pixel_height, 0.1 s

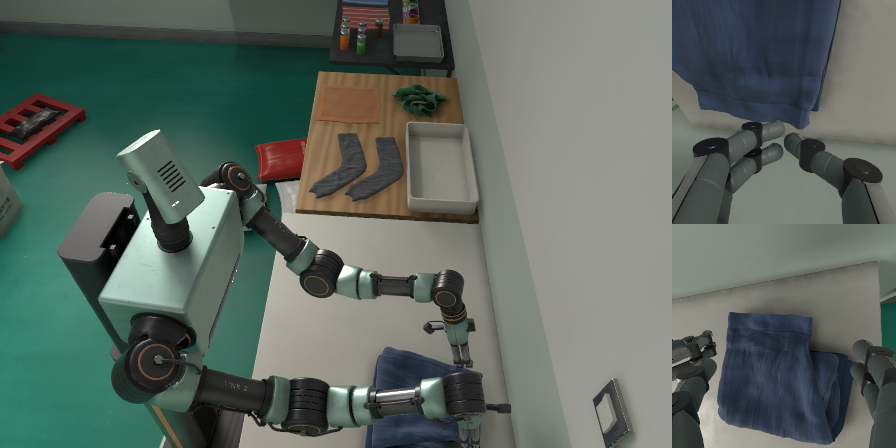R 311 1122 448, 28 93 23, -9 27 -96, 125, tips 0 -72 146, 12 70 146, -12 70 147. L 347 1205 620, 31 90 -30, 25 23 94, 0, tips 0 9 142, 12 -7 144, -12 -8 144. Base. Camera 1336, 1 74 67, 100 -1 0

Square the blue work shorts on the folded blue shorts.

R469411214500500500501t500500500i500500500m500500500 L467363120501499498514t500507503i500492503m500492503 B500500500
